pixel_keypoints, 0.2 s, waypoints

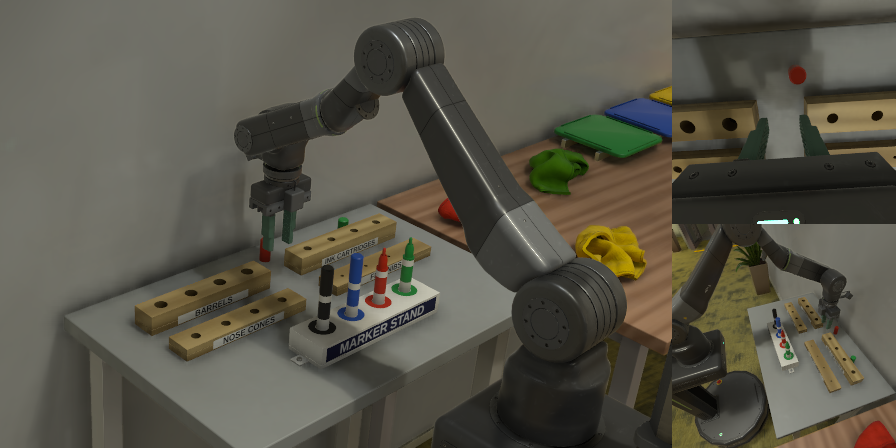R -107 29 1920, -8 89 45, 69 -27 67, 38. Base. Camera 960, 8 -89 -44

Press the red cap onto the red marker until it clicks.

R443428508427521509450509508 B500500500
